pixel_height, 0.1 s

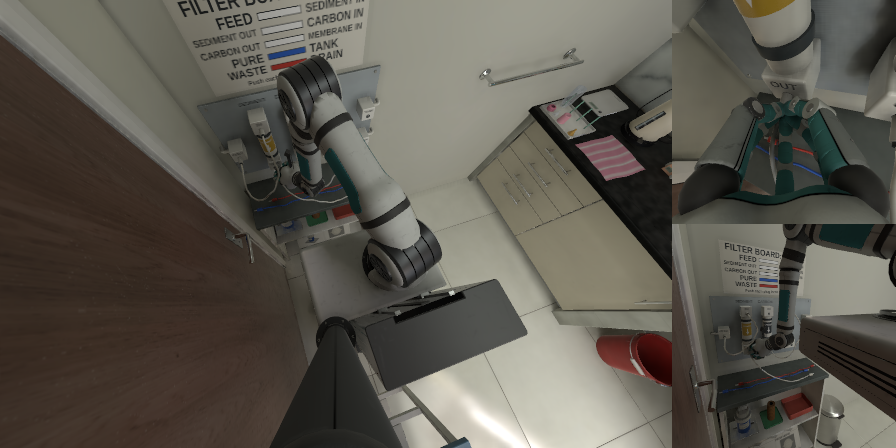R -245 833 570, -65 51 57, 56 82 -10, 4, tips 0 -9 145, 10 -3 146, 6 7 145, -5 11 147, -11 -6 146. Base. Camera 1013, 0 93 36, 100 0 0

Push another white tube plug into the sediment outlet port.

R279171180500500500502t500498501i500500500m501502501r498498499l501503499 B500500500
